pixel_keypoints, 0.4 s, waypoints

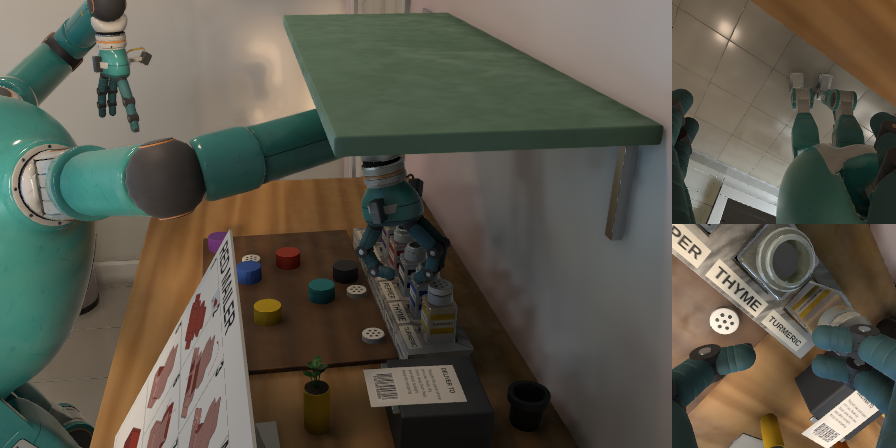R 102 80 1075, 22 94 26, 82 -4 -57, 37, tips 0 -28 130, 12 26 131, -12 27 131. L -459 -227 1592, 0 92 40, 60 32 -73, 126, tips 0 75 145, 12 -74 147, -12 -74 147. Base. Camera 617, 0 -92 -40

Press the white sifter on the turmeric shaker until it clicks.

R572467487570586489609587486t500500500i500500500m500500500 L278255500 B500500500
